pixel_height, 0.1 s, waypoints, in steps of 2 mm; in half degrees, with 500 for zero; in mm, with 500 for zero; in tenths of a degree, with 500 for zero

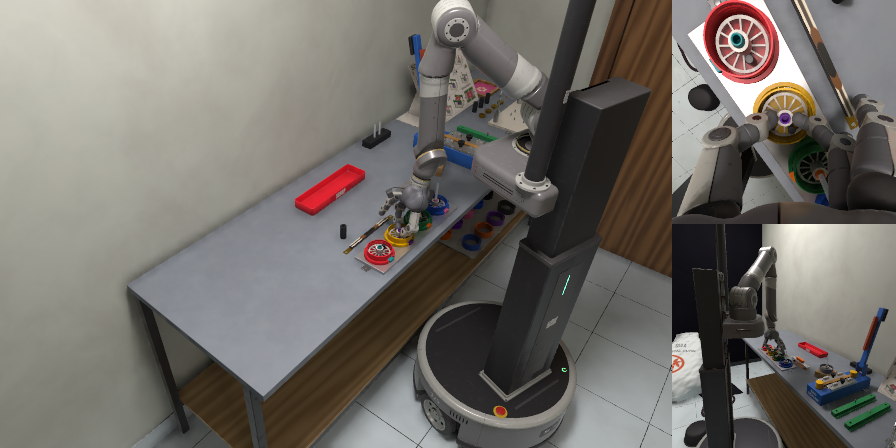R 212 1097 1348, -24 97 -6, -28 -1 96, 18, tips 0 -20 175, 30 97 176, 0 21 177, -30 95 176. Base. Camera 1949, 0 62 78, 100 0 0

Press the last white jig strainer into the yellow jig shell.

R400226428500500500486t500509497i500500500m500485495r500500500 B501500500
